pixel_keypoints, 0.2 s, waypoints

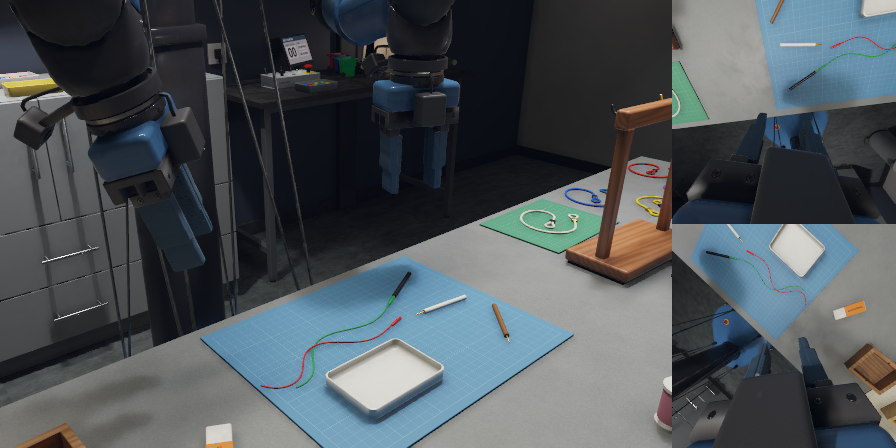R -133 13 543, 26 80 53, 4 54 -84, 41. L 96 -57 758, 0 92 39, -93 14 -33, 49. Base. Camera 1169, 0 -92 -39

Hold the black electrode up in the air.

R322350509382492509383539527 L578300491551446497595441486 B500500500
